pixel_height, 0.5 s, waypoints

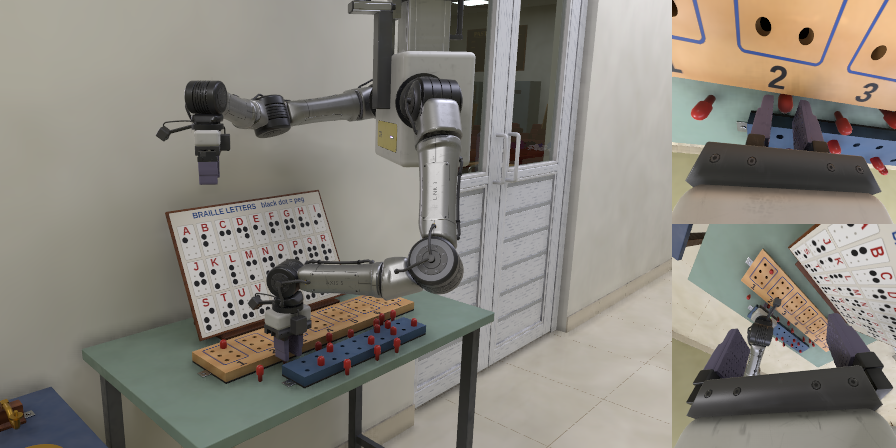R -284 184 1294, 0 100 0, -15 0 99, 94. L -104 571 1209, 0 100 0, 73 0 69, 26. Base. Camera 581, 0 22 98, 100 -1 0

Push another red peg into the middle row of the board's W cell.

R209175396 L288351007500500500474 B500500500
